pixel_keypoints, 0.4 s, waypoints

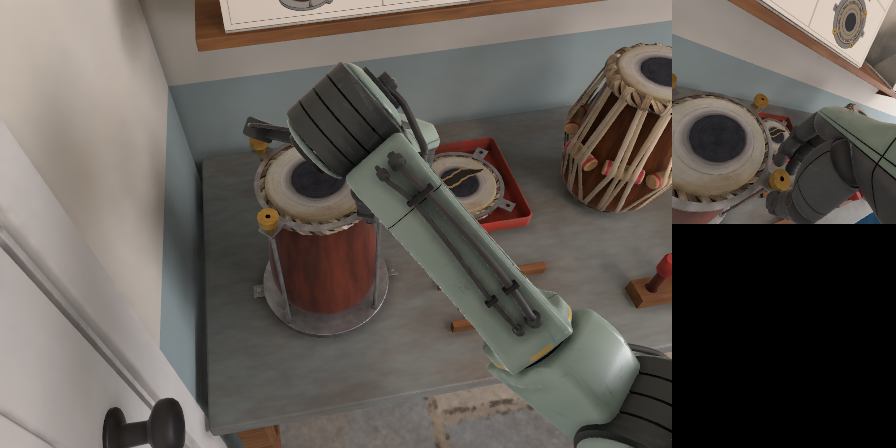R 56 -33 663, 3 61 79, 48 -71 52, 31, tips 19 31 149, 31 81 150, 8 81 150, -13 49 78. Base. Camera 795, -3 -61 -79

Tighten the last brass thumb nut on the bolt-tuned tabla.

R547351501542481499544438502t500500500i500500500m500500500r500500501 B500500500
